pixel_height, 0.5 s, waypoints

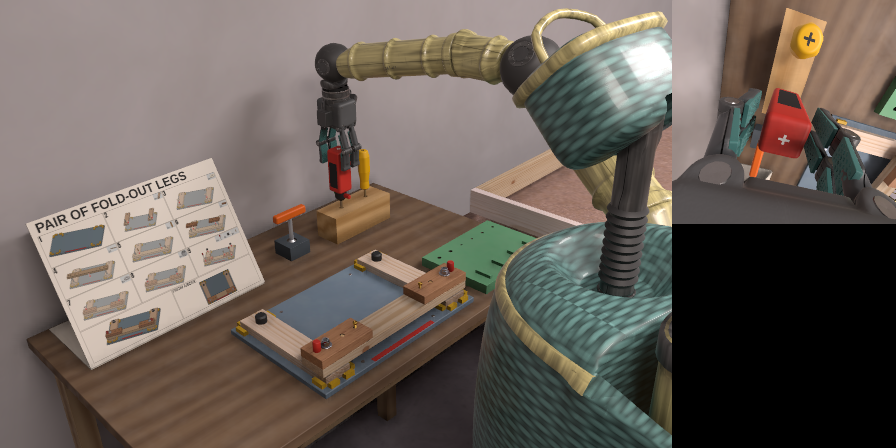R -28 659 1619, 0 100 1, 68 1 -73, 62. Camera 862, -2 46 89, 100 5 0

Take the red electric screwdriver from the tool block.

R338157202500500500454
